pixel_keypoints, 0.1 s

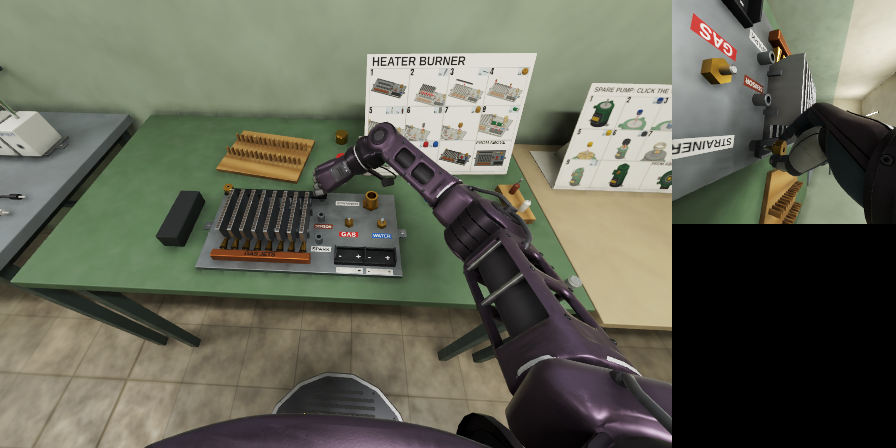R -36 -89 659, -42 9 90, -75 53 -40, 9, tips 12 25 104, 13 55 105, 5 38 53, -8 34 48, -17 32 46. Base. Camera 535, 0 -59 -81

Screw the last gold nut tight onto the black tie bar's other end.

R505428498488443496481449502t502514496i502486496m500500500r500500500l501500500 B500500500
